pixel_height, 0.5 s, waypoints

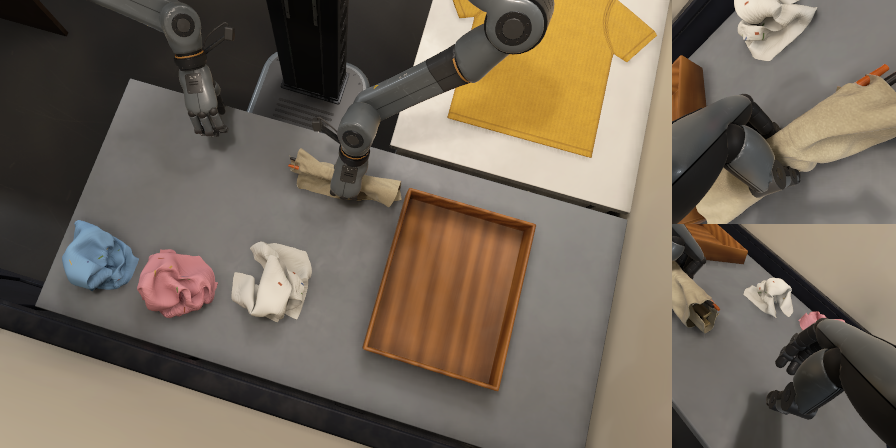R -264 1060 464, 13 98 -13, 5 -14 -99, 32, tips 17 22 124, 26 71 125, 6 71 124, -15 71 121. L 16 1144 339, 6 97 24, 21 -24 95, 9, tips 15 -22 124, 24 -48 124, 6 -48 125, -13 -49 121. Base. Camera 1165, 0 98 20, 100 0 0

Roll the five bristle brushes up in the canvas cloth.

R220118105500501500501t500500500i500501500m500501500r500500500 L343181020496500501546t502512500i503465501m500463500r497468501 B500500500
